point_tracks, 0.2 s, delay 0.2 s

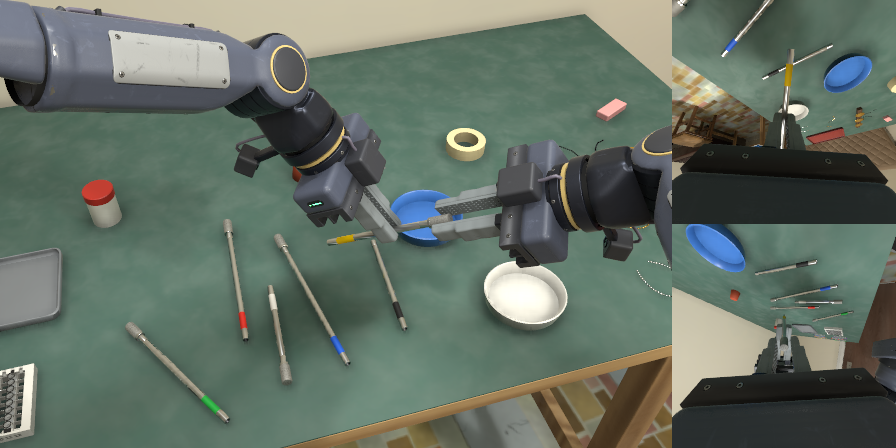R 116 -5 690, -77 16 62, -20 86 -46, 19. L 56 3 732, 56 62 56, 29 -77 57, 7. Camera 655, -2 -71 -70
0: (559.8, 197.6, 0.616)
1: (448.9, 202.5, 0.699)
2: (444.5, 234.5, 0.681)
10: (324.0, 152.1, 0.665)
11: (388.5, 216.5, 0.740)
12: (382.6, 235.2, 0.725)

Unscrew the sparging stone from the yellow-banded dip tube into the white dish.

0: (559.1, 196.5, 0.616)
1: (455.4, 216.7, 0.706)
2: (437.3, 219.1, 0.675)
10: (323.8, 152.0, 0.665)
11: (387.7, 218.6, 0.738)
12: (383.2, 232.6, 0.726)
